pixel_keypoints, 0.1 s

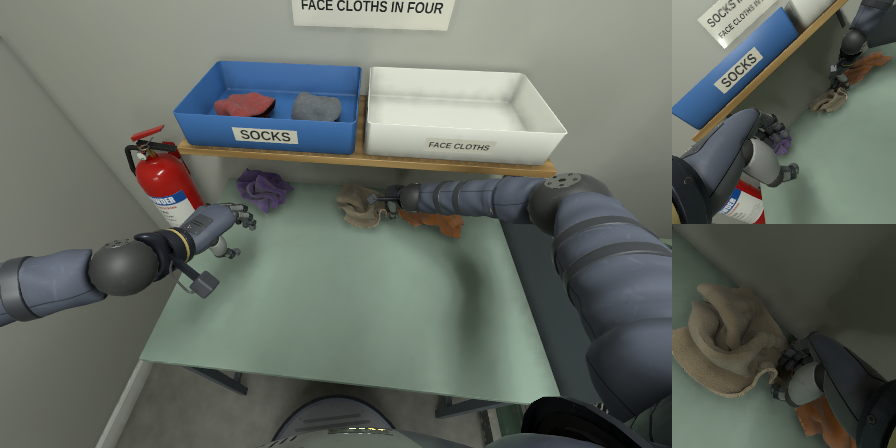R 176 -44 889, 0 55 84, -2 -84 55, 31, tips 14 23 125, 21 70 126, 4 69 125, -12 70 122, -28 72 109. L -193 29 562, 15 31 94, -38 89 -23, 44, tips 15 -17 124, 21 -76 125, 4 -76 125, -12 -77 122, -28 -79 109. Base. Head -6 52. Camera 1486, 0 -62 -78

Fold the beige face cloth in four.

R560443502554491499552468505t499495501l500500500 L372491500t500500500i500500500m500500500r500500500l500500500 B500500500 E499500
